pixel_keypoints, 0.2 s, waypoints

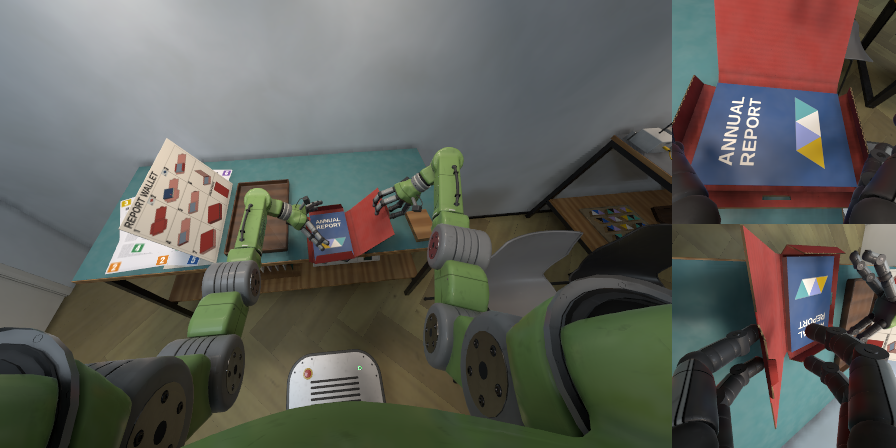R 167 -48 806, -61 51 61, -79 -28 -55, 41, tips 19 -28 147, 18 28 147, -18 28 147, -18 -28 147. L -45 5 848, 80 29 53, 16 74 -65, 126, tips 19 100 128, 18 -103 128, -18 -103 128, -18 99 133. Base. Head -5 55. Camera 780, 0 -57 -82

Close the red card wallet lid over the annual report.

R572449501550482497540476504t500500500i500500500m500500500r500500500 L461488522492522522485481522t500500500i500500500m500500499r500504495 B500500500 E500500
